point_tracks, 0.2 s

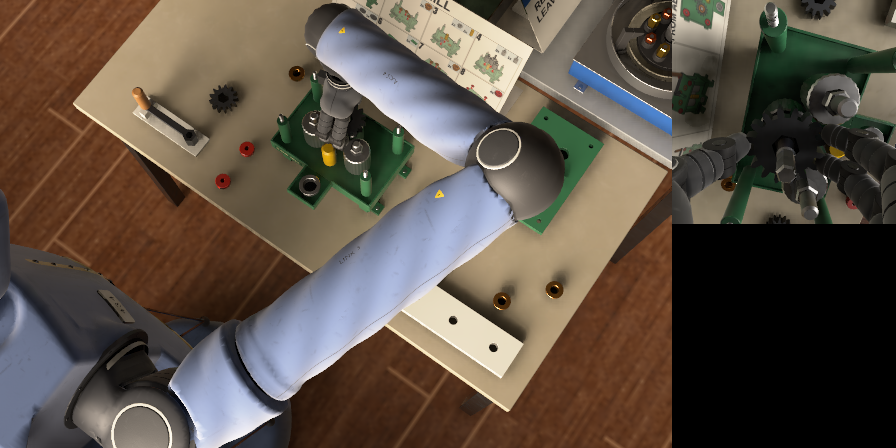R 20 -209 1681, 4 27 96, -43 87 -23, 64, tips 0 -43 176, 15 44 178, -15 42 178. Base. Camera 2509, -5 -27 -96
0: (343.3, 89.5, 1.566)
1: (354.3, 97.4, 1.691)
2: (336.0, 133.8, 1.672)
3: (0.000, -0.043, 0.176)
4: (0.015, 0.044, 0.178)
5: (-0.015, 0.042, 0.178)
base: (0.000, 0.000, 0.000)

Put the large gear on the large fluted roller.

0: (343.5, 90.4, 1.570)
1: (352.8, 101.5, 1.693)
2: (337.7, 131.3, 1.677)
3: (0.000, -0.023, 0.172)
4: (0.015, 0.027, 0.175)
5: (-0.015, 0.027, 0.175)
